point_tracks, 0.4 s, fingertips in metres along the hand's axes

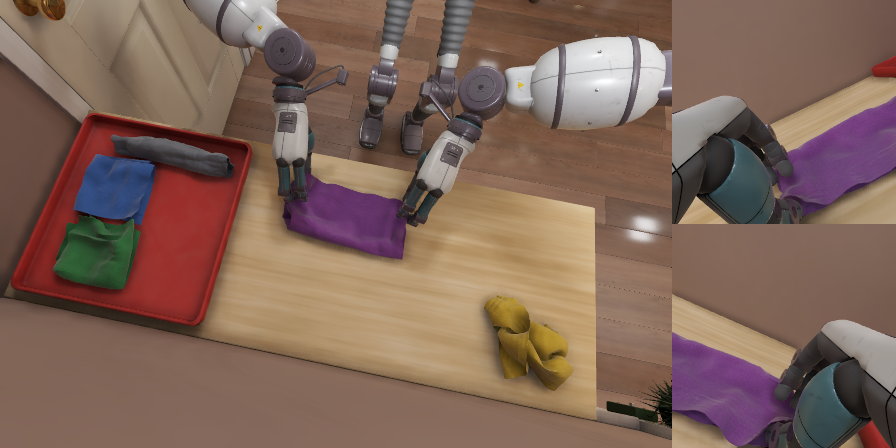R -71 -80 783, 7 68 73, -19 73 -66, 27, tips 21 34 153, 30 82 155, 6 82 154. L 151 -40 779, -33 57 75, 25 -72 65, 28, tips 21 -34 153, 30 -82 154, 6 -82 155. Base. Camera 765, 3 -29 -96
0: (292.5, 137.0, 0.695)
1: (304.2, 177.9, 0.799)
2: (298.6, 192.7, 0.768)
3 thumb: (0.021, 0.034, 0.153)
4 index: (0.030, 0.082, 0.155)
5 middle: (0.006, 0.082, 0.154)
10: (437.7, 164.7, 0.689)
11: (408.1, 196.4, 0.795)
12: (405.5, 211.9, 0.764)
13 thumb: (0.021, -0.034, 0.153)
14 index: (0.030, -0.082, 0.154)
15 middle: (0.006, -0.082, 0.155)
base: (0.000, 0.000, 0.000)

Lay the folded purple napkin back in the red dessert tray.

0: (293.6, 129.7, 0.695)
1: (305.0, 165.0, 0.807)
2: (299.4, 181.6, 0.780)
10: (437.9, 157.3, 0.687)
11: (411.2, 185.8, 0.799)
12: (407.8, 203.0, 0.771)
13 thumb: (0.021, -0.033, 0.153)
14 index: (0.030, -0.083, 0.154)
15 middle: (0.006, -0.084, 0.155)
